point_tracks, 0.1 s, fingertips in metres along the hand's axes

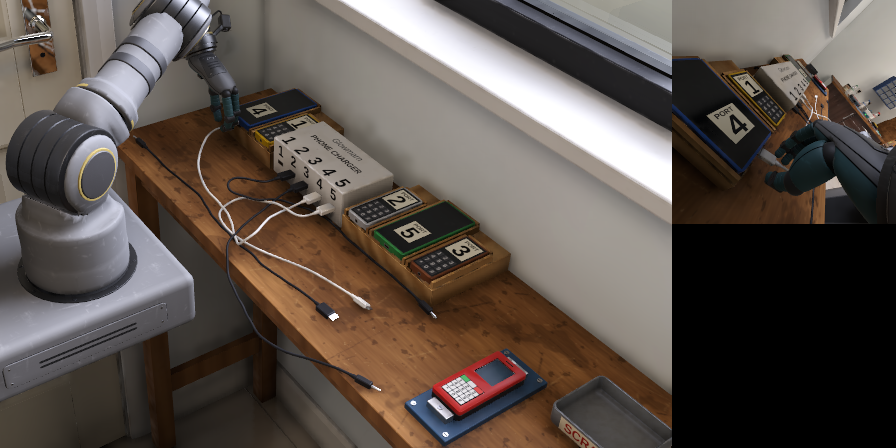R -191 -176 1619, -4 80 60, 58 51 -63, 20, tips 13 23 105, 18 56 106, 4 56 105. Base. Camera 1689, 5 -80 -60
0: (220.0, 54.7, 1.547)
1: (216.0, 113.7, 1.632)
2: (228.1, 124.2, 1.607)
3 thumb: (0.013, 0.023, 0.105)
4 index: (0.018, 0.056, 0.106)
5 middle: (0.004, 0.056, 0.105)
base: (0.000, 0.000, 0.000)

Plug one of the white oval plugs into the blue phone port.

0: (220.4, 54.8, 1.548)
1: (216.6, 113.8, 1.633)
2: (228.4, 124.1, 1.607)
4 index: (0.018, 0.055, 0.105)
